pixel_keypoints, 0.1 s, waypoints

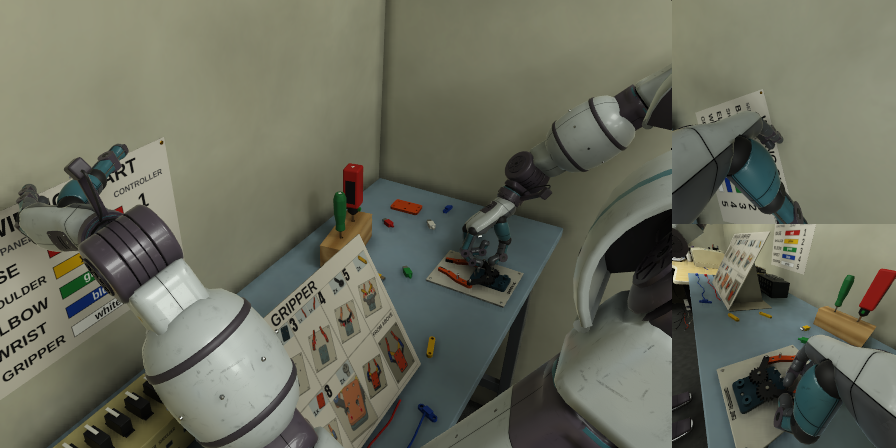R 367 103 1453, 5 98 19, -99 7 -12, 3, tips 24 41 134, 27 75 135, 9 54 92. L -364 -66 821, -14 -59 79, 90 -41 -15, 119, tips 21 14 152, 30 -130 154, 6 -130 154. Base. Camera 868, 0 -85 -52

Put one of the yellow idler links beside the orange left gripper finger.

R648478491654548492642551491t500500500i500500501m500501499 L218503499t500500500 B499500500
